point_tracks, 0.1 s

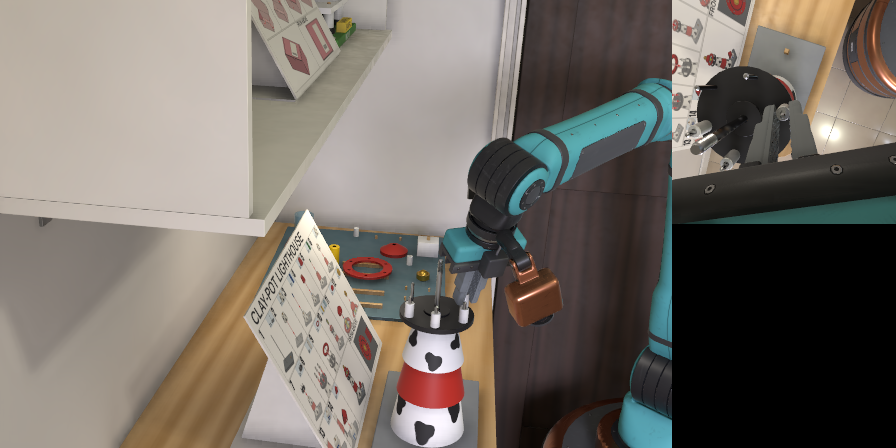R 197 107 1241, -14 76 64, 94 -10 33, 12. Camera 1557, 3 -93 -37
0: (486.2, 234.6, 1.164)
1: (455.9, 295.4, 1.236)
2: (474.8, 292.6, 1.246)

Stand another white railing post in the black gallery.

0: (486.2, 234.8, 1.164)
1: (452.6, 296.1, 1.234)
2: (478.1, 292.3, 1.248)
